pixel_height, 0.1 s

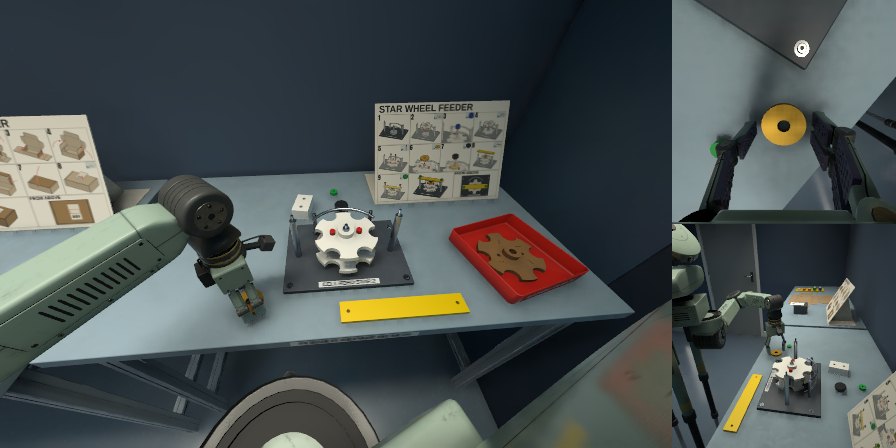R -188 435 236, 0 100 0, 57 0 -82, 69. Base. Head -25 43. Camera 462, 0 69 73, 100 0 0

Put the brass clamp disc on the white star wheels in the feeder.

R247298019500500500500
